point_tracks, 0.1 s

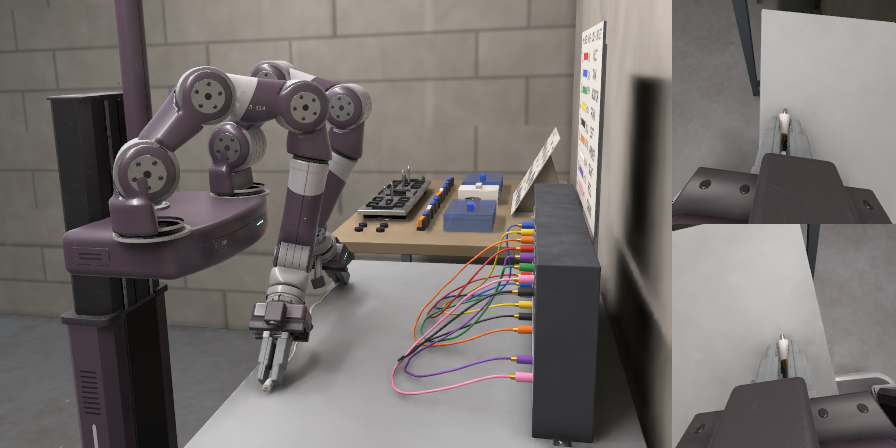R -108 250 1176, -14 84 -53, -97 -2 23, 13. L 13 127 1720, 32 54 78, 91 6 -42, 13. Base. Camera 510, -3 -98 -21
0: (282.5, 309.3, 1.239)
1: (278.7, 375.8, 1.172)
2: (259.9, 374.4, 1.180)
10: (323.5, 250.4, 1.627)
11: (346.4, 276.6, 1.713)
12: (334.1, 275.4, 1.726)
base: (0.000, 0.000, 0.000)

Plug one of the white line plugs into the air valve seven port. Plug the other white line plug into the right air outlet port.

0: (282.3, 310.1, 1.239)
1: (274.6, 376.4, 1.174)
2: (263.1, 375.5, 1.178)
10: (324.0, 251.0, 1.627)
11: (344.5, 277.0, 1.716)
12: (336.9, 276.3, 1.724)
